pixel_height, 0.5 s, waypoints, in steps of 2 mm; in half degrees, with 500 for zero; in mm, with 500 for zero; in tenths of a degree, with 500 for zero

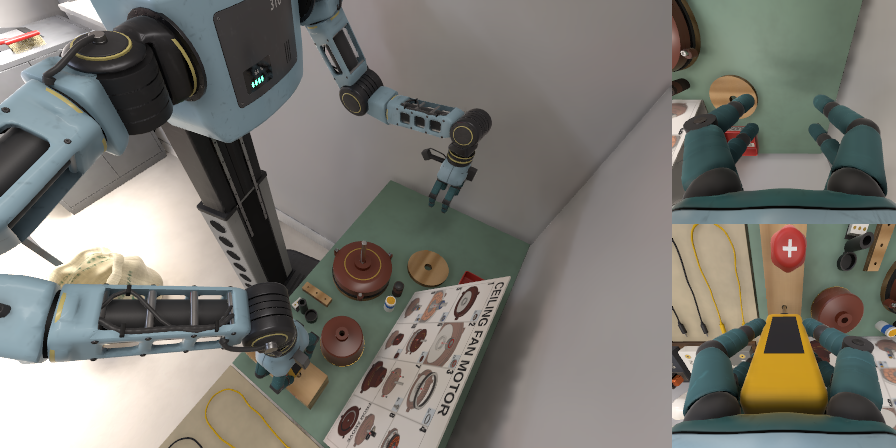R -96 606 145, 1 100 -1, 59 0 81, 35, tips 19 -25 130, 19 26 131, -19 25 131, -19 -25 131. L 286 631 572, 0 100 0, 59 0 81, 60, tips 18 38 131, 19 -39 131, -19 -38 131, -19 38 131. Base. Camera 1583, -2 79 61, 100 2 0

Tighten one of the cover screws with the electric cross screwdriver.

R310323511500500500485t499527489i500459478m500459478r500540479 L443196476500500500499t500500500i500500500m500501500r500499499 B500500500
